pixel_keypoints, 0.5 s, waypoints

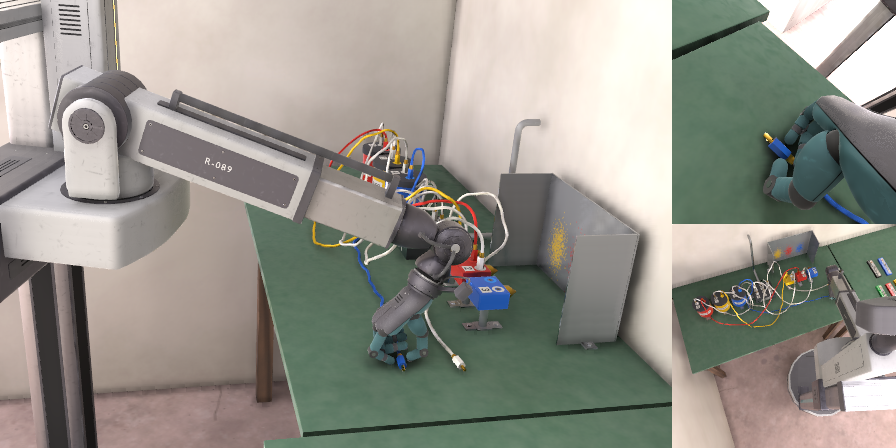R 112 244 1322, 10 94 33, -96 18 -20, 7, tips 18 28 104, 18 65 104, 6 36 87, -9 31 78, -18 32 70. Base. Camera 1518, 5 -92 -38

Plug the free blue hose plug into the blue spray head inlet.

R557615501568706501557709502t500505500i500495500m500500499r500500500l500500500 B500500500
